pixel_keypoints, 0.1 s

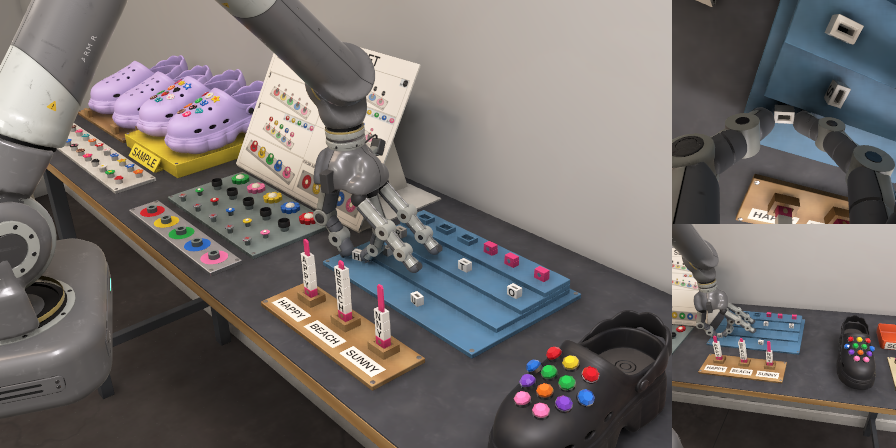R 33 36 1333, 10 89 44, 81 18 -55, 16, tips 0 -21 176, 30 125 157, 0 18 178, -30 124 157. Base. Camera 666, -7 -89 -45

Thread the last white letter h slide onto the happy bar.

R513430500515532497525535503t500503499i500494505m500496498r500495504 B500500500
